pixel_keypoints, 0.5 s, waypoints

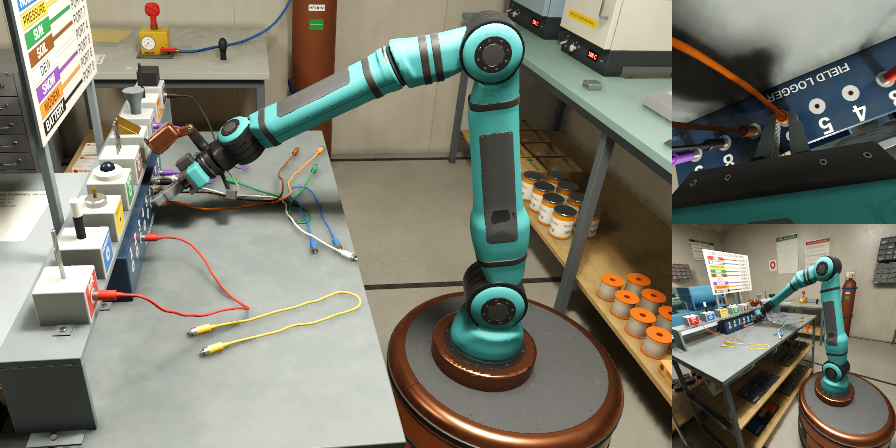R -389 -57 1363, -82 56 10, 13 35 -93, 13. Base. Camera 1521, 4 -86 -51

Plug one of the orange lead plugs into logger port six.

R368415500326458495325462504 B500500500
